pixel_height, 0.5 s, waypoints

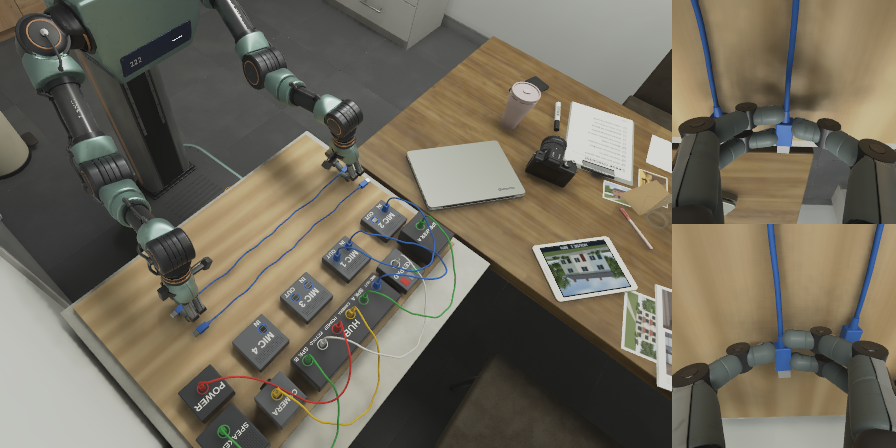R -273 980 372, -8 99 -10, 77 -1 -64, 7, tips 0 -15 129, 12 7 130, -12 12 130. L 102 981 797, 9 99 9, -74 0 68, 7, tips 0 14 129, 12 -8 130, -12 -12 130. Base. Camera 1006, 7 84 53, 100 -8 0

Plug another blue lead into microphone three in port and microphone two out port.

R191287110472547467493t500512493i500491495m500490495 L346157101463453487493t500489493i500509495m500509495 B500500500
